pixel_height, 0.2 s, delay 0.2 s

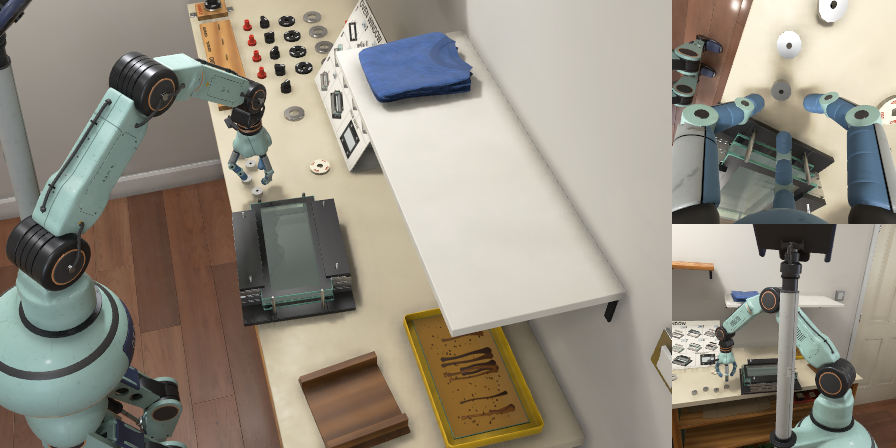R -244 1414 1499, 0 100 0, 98 0 22, 46, tips 0 -31 146, 26 16 147, -27 15 147. Base. Camera 1491, -2 73 68, 100 3 0

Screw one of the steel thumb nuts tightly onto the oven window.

R256180052500500500501t500499500i500500501m500500500 B500500500
